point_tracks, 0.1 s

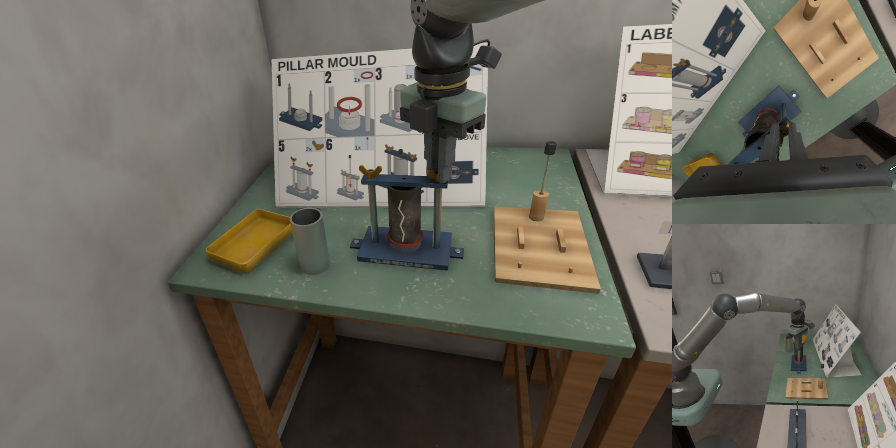R 153 -79 620, 12 82 57, 61 39 -69, 12. Camera 460, -11 -82 -57
0: (440.3, 89.6, 0.552)
1: (429.9, 166.9, 0.631)
2: (446.4, 173.4, 0.609)

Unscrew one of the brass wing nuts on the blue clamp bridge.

0: (440.3, 89.0, 0.552)
1: (430.9, 168.9, 0.624)
2: (444.4, 170.1, 0.616)
